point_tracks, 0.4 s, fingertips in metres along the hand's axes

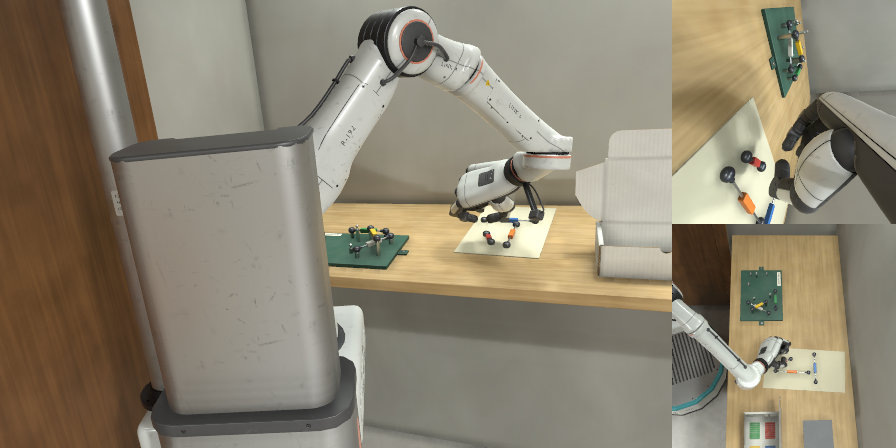R 355 -9 1322, 27 46 85, -94 -4 33, 6, tips 24 47 154, 25 86 157, 9 62 105, -14 57 93, -30 55 85. Camera 496, -11 -94 -31
0: (479.0, 194.2, 1.221)
1: (487.1, 219.4, 1.318)
2: (476.0, 219.0, 1.327)
3 thumb: (0.024, 0.047, 0.154)
4 index: (0.025, 0.086, 0.157)
5 middle: (0.009, 0.062, 0.105)
6 ring: (-0.014, 0.057, 0.093)
7 little: (-0.030, 0.055, 0.085)

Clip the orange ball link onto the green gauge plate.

0: (504.5, 201.7, 1.233)
1: (514.6, 225.8, 1.327)
2: (503.6, 225.0, 1.337)
4 index: (0.025, 0.087, 0.157)
7 little: (-0.030, 0.056, 0.084)
